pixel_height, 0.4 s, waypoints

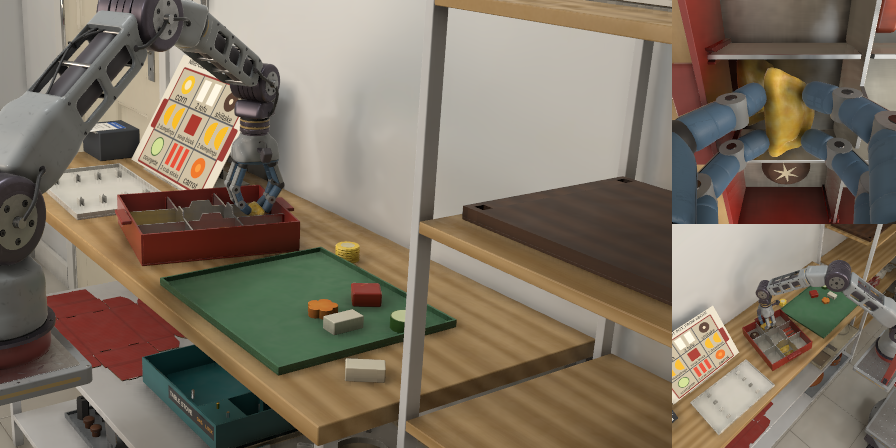R -143 596 1905, 1 100 0, -92 1 -38, 22, tips 18 -18 146, 18 20 146, -18 20 146, -18 -19 146. Base. Camera 657, 1 31 95, 100 -4 0

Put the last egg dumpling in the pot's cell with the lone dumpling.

R254208051500500500497t500501500i500499500m500499500r500501500 B500500500
